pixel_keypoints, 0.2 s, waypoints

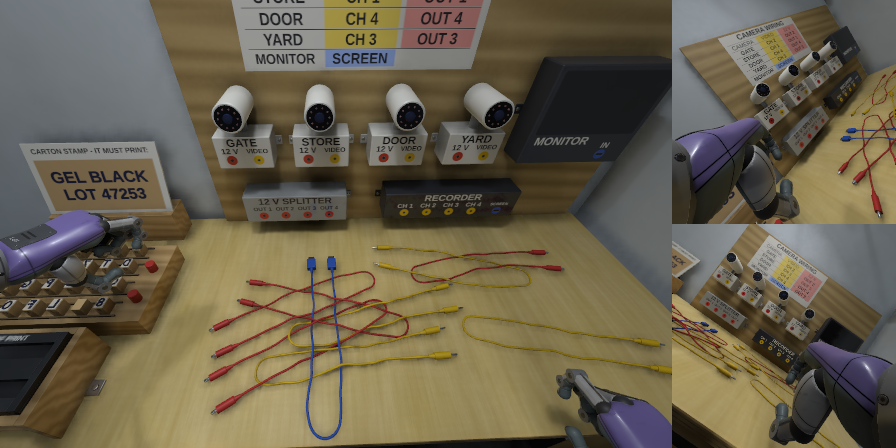R 300 245 373, -5 22 97, -7 -97 21, 18, tips 17 24 106, 17 70 108, 6 43 75, -10 40 66. L -311 56 432, 21 40 89, -43 86 -29, 18, tips 17 -24 106, 17 -70 108, 6 -43 74, -10 -40 66. Base. Head 0 43. Camera 514, 0 -74 -68

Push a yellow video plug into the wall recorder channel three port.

R834854499728801498721749501t500499499i499500500m500501500r500499500 L209508498289569499305536499t500501500i500500500m500500500r500501500 B501479481
